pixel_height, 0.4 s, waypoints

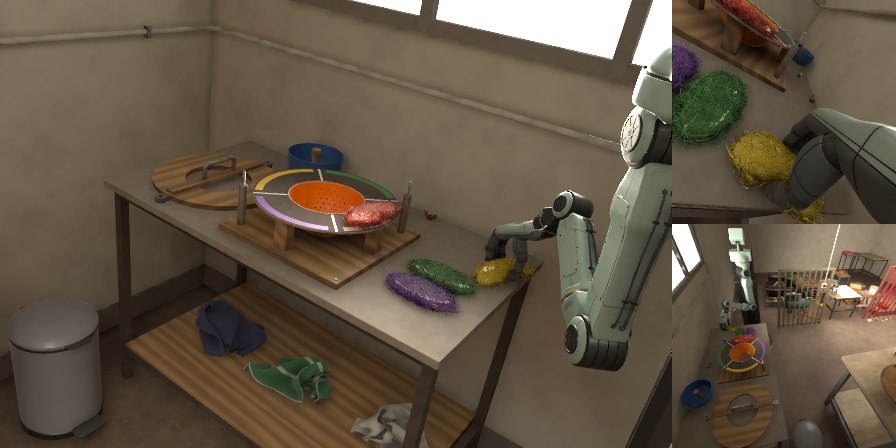R 531 751 1354, 0 100 1, -54 -1 84, 47, tips 20 20 149, 27 84 150, 5 87 150, -16 83 146. Base. Camera 777, 6 45 89, 99 -13 0

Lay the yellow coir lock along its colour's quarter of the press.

R497257051500499500495t500502500i500498500m500497500r500496500 B500500500
